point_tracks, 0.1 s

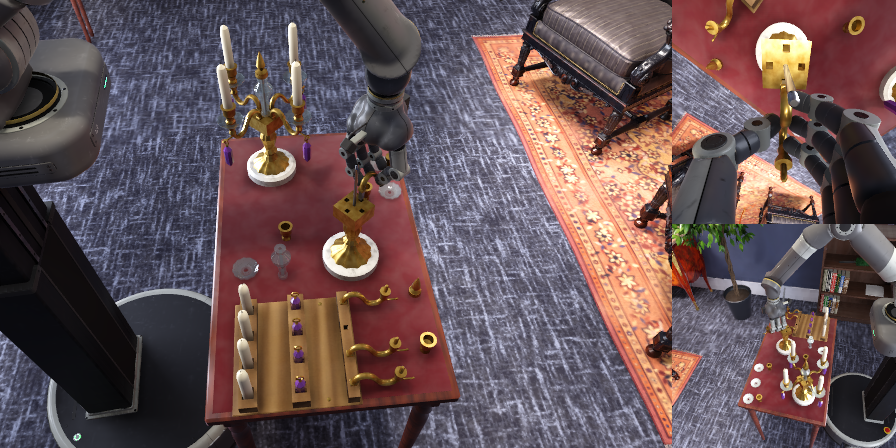R 77 -100 970, -2 59 81, -72 -57 40, 6, tips 0 -15 176, 30 13 178, 0 15 178, -30 10 177. Base. Camera 917, 2 -63 -78
0: (380.6, 124.6, 0.874)
1: (380.2, 174.7, 0.965)
2: (370.0, 167.5, 0.976)
3: (0.000, -0.015, 0.176)
4: (0.030, 0.013, 0.178)
5: (0.000, 0.015, 0.178)
6: (-0.030, 0.010, 0.177)
base: (0.000, 0.000, 0.000)

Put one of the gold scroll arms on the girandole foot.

0: (380.3, 127.3, 0.878)
1: (378.7, 176.1, 0.971)
2: (371.0, 170.6, 0.979)
3: (0.000, 0.001, 0.169)
4: (0.030, 0.005, 0.175)
5: (0.000, 0.004, 0.174)
6: (-0.030, 0.004, 0.175)
